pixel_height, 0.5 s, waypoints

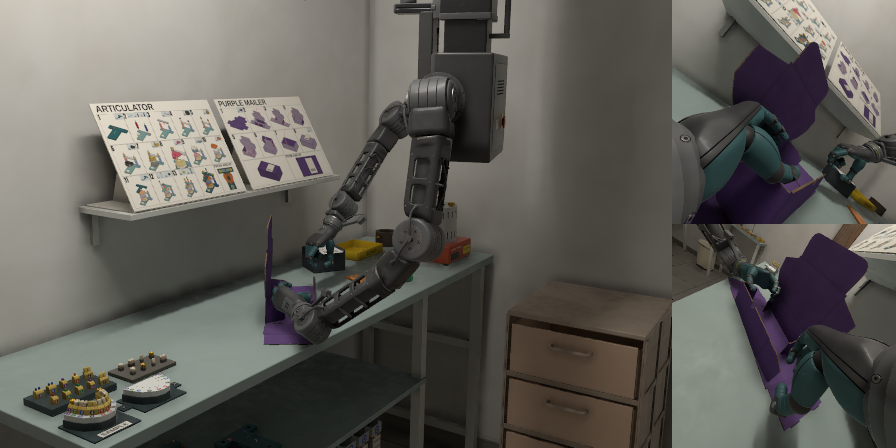R -47 592 2220, -6 99 -9, -68 -11 -72, 21, tips 17 22 106, 17 72 107, 6 44 74, -10 40 66. L -105 588 1964, 21 11 97, 92 31 -24, 44, tips 18 -17 125, 21 -76 125, 4 -75 125, -12 -75 121. Base. Camera 671, 0 20 98, 100 0 0

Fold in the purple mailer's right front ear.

R315268088502546499501t500500500i499500501m500500499r500500500 L298294075502500499504t491503499i500500500m500500500r498500501
